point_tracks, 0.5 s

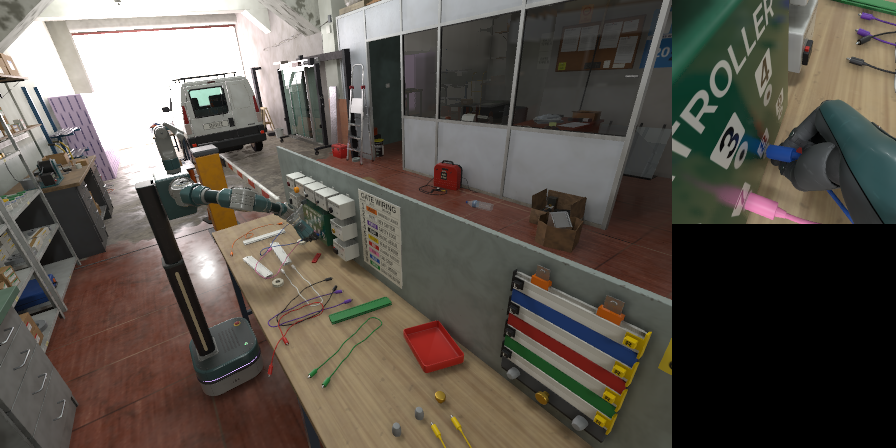R -105 75 1756, 48 52 71, 51 50 -70, 0, tips 8 48 122, 19 48 125, 7 45 59, -10 43 56, -22 42 51. Base. Camera 1763, -11 -89 -44
0: (303.4, 225.5, 1.671)
1: (314.7, 236.0, 1.763)
2: (316.4, 237.9, 1.749)
3: (0.008, 0.048, 0.122)
4: (0.019, 0.048, 0.125)
5: (0.007, 0.045, 0.059)
6: (-0.010, 0.043, 0.056)
7: (-0.022, 0.042, 0.051)
base: (0.000, 0.000, 0.000)

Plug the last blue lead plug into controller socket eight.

0: (302.1, 225.7, 1.672)
1: (313.4, 236.1, 1.764)
2: (315.1, 238.0, 1.750)
3: (0.016, 0.054, 0.120)
4: (0.019, 0.040, 0.121)
5: (0.007, 0.045, 0.063)
7: (-0.021, 0.042, 0.051)
base: (0.000, 0.000, 0.001)
